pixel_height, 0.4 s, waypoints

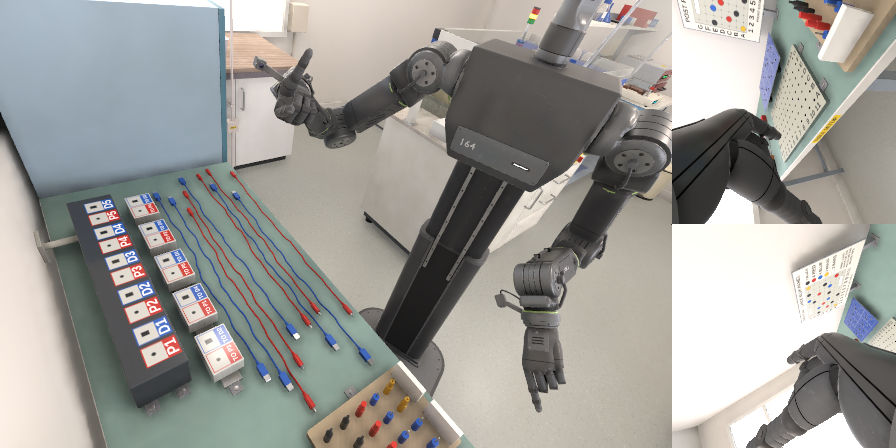R -21 188 536, 25 -77 -59, -13 58 -81, 61, tips 13 -11 103, 13 89 104, 5 37 63, -9 33 56, -18 33 50. L 512 589 309, 53 76 -36, 56 0 83, 61, tips 13 11 103, 13 -89 104, 5 -37 63, -8 -33 56, -18 -32 50. Base. Camera 743, 12 64 76, 98 -18 0

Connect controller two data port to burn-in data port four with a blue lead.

R246143422443525345499t500500500i500500500m500500500r500500500l500500500 L542385154499501500499t500500500i500500500m500500500r500500500l500500500
